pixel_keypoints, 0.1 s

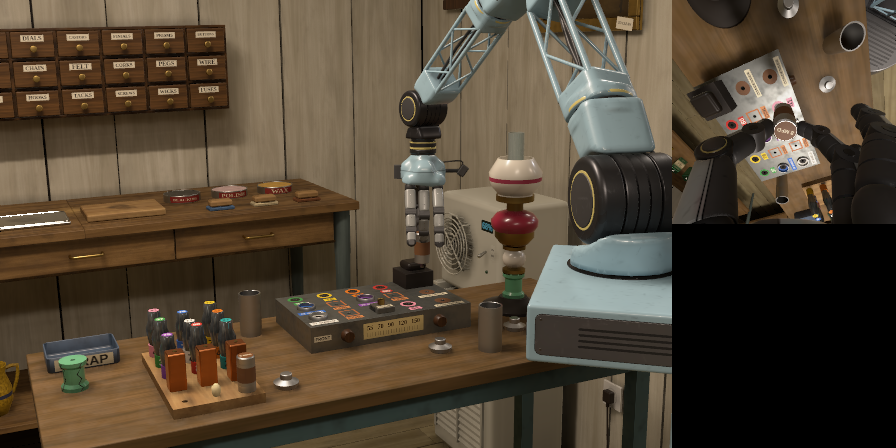R 197 15 1958, 1 98 18, -4 18 -98, 26, tips 0 -24 175, 30 96 176, 0 25 178, -30 106 171. Base. Camera 669, -3 -98 -21

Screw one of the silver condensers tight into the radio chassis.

R593441510592516506594519514t500540479i500499501m500438457r500502499
